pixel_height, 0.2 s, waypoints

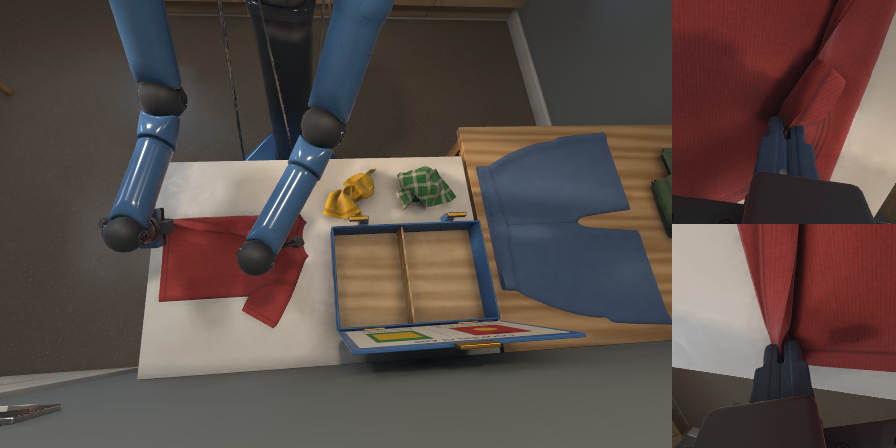R -397 916 293, -3 91 41, 5 41 -91, 3. L -121 913 247, -2 91 41, -6 -41 91, 3. Base. Camera 947, 7 95 31, 100 -7 0

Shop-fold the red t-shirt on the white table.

R167222030500500500498 L267239032500500500497
